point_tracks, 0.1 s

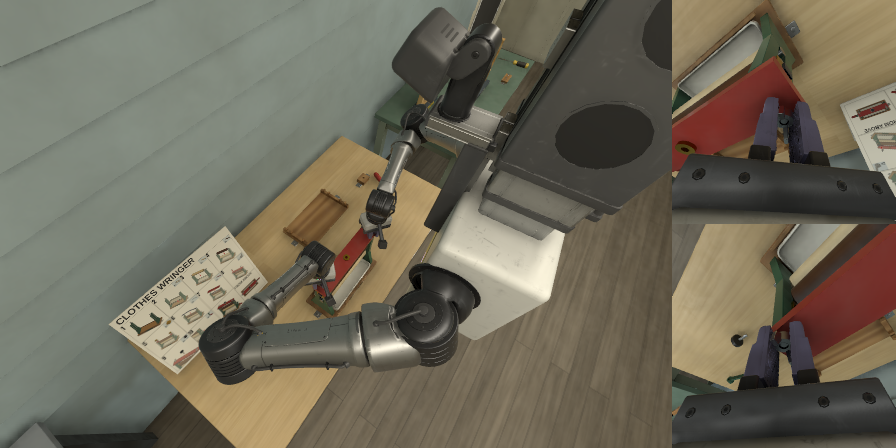R 127 28 1137, -4 52 85, -95 25 -20, 15. L -55 184 1031, -4 53 85, -98 13 -13, 15. Base. Camera 1203, 4 -53 -85
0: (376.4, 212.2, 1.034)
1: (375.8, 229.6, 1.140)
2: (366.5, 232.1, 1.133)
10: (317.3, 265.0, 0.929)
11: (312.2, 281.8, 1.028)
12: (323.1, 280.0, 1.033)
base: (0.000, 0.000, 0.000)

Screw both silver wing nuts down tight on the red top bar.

0: (376.6, 212.2, 1.034)
1: (375.1, 231.5, 1.136)
2: (367.2, 230.3, 1.137)
10: (317.4, 265.3, 0.927)
11: (313.3, 279.7, 1.031)
12: (321.5, 282.4, 1.027)
